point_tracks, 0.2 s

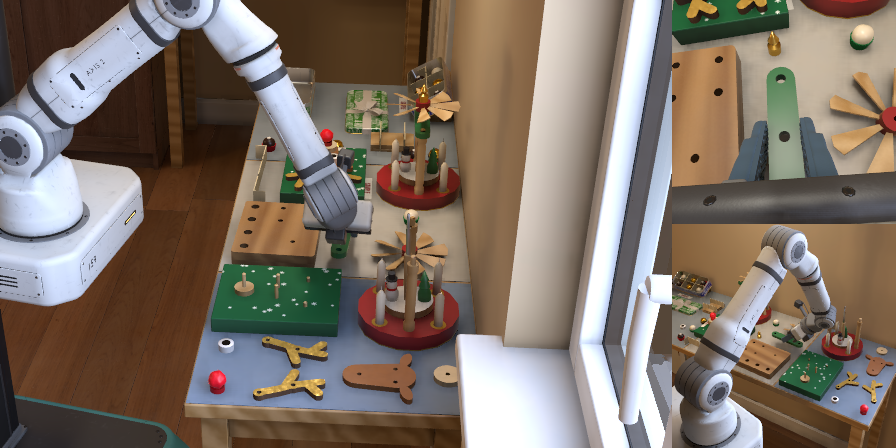R 13 9 1943, 10 24 97, 99 8 -12, 27. Camera 1052, 2 -86 -51
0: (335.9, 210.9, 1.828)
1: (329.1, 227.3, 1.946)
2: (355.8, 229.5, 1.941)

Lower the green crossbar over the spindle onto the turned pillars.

0: (341.7, 206.1, 1.769)
1: (335.3, 222.9, 1.887)
2: (358.1, 224.5, 1.884)
